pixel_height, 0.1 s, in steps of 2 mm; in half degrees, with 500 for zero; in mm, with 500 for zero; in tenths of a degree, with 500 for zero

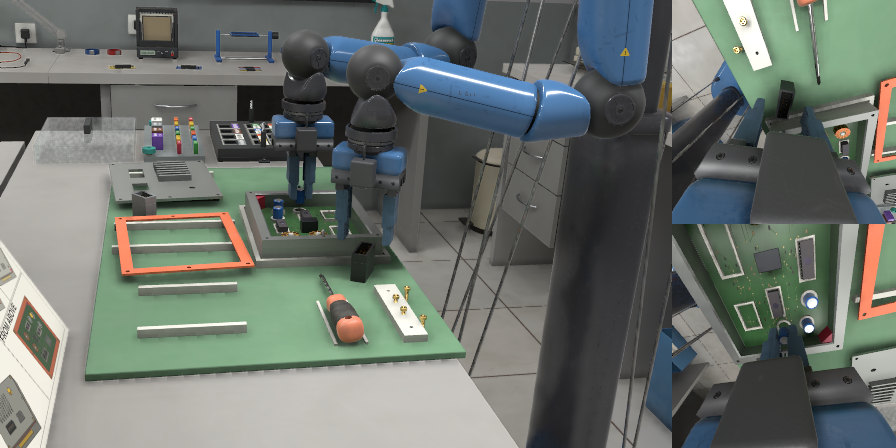R -39 416 1318, 0 100 0, -98 0 -20, 14. L 61 404 1100, 0 100 0, -96 0 27, 54. Base. Camera 1342, 2 34 94, 100 -5 0

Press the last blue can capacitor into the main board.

R299191461500500500486 L364231469 B500500500
